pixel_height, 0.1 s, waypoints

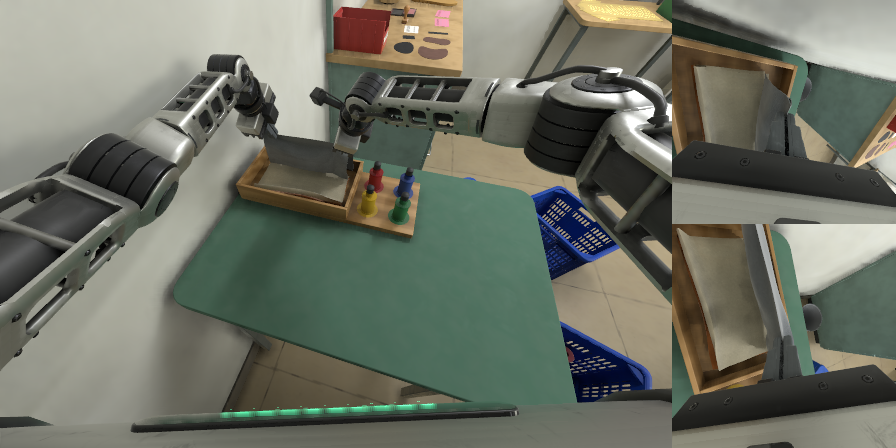R 11 397 537, -21 83 52, 25 -47 85, 2. L -169 399 589, 13 88 45, 25 -47 85, 2. Base. Head -2 54. Camera 542, 0 81 59, 100 0 0

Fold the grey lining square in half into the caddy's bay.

R336156124500500500501 L269144120500500500501 B500500500 E495498
